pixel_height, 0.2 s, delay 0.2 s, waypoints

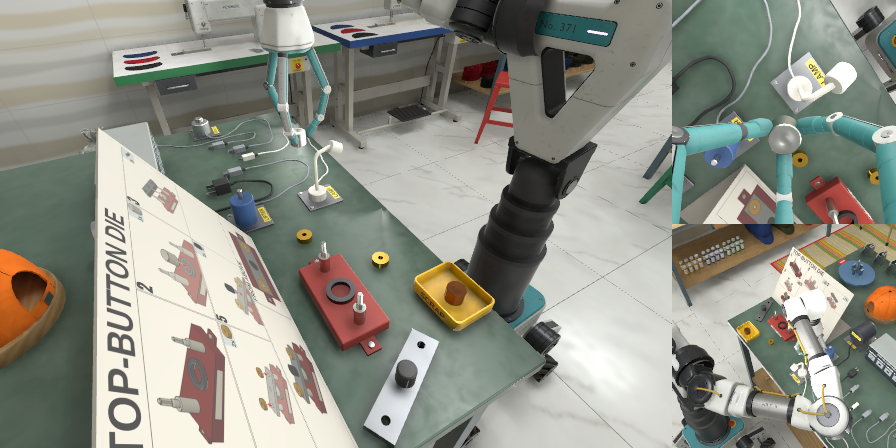R -78 279 587, 0 100 0, 76 0 -65, 25, tips 0 -18 198, 17 9 198, -16 9 199. Base. Camera 444, -1 65 76, 100 2 0

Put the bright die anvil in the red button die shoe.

R313164167500499500485t500510497i485493495m514492495 B500500500
